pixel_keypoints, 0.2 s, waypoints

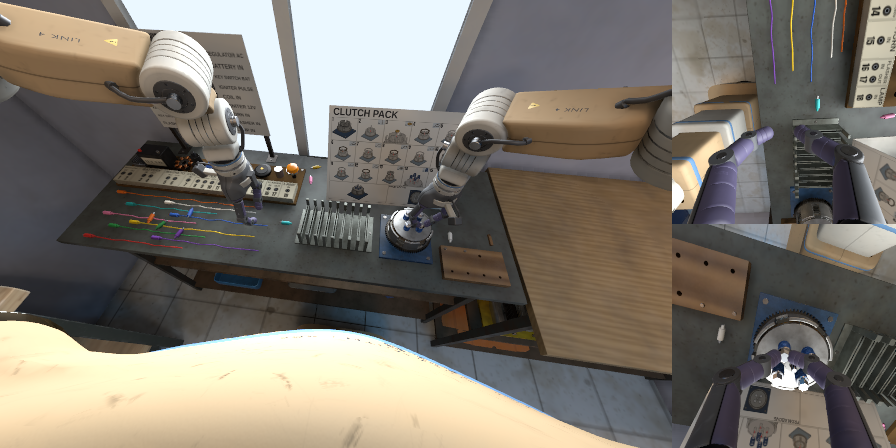R 236 -2 608, -1 54 84, -100 7 -5, 5, tips 0 -11 145, 0 11 146. L -196 -29 544, 0 54 84, 14 -84 53, 23, tips 0 20 146, 0 -20 147. Base. Head 8 57. Camera 1436, 0 -54 -84

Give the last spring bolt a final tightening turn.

R603454499589498496582496503t500528482i500459471 Lt500500500i500500500 B500500500
